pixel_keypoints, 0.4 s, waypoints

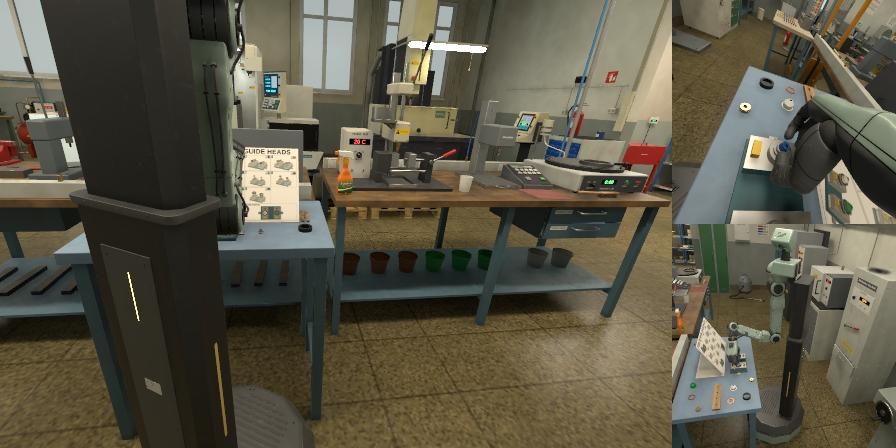R -487 -28 1075, -9 98 16, -99 -11 13, 13, tips 22 34 128, 23 80 131, 8 53 87, -13 49 77. Base. Camera 1320, 5 -93 -37

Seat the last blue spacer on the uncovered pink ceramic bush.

R357433500360487501353485499t500504500i500493500m500500503r500500502 B500500500
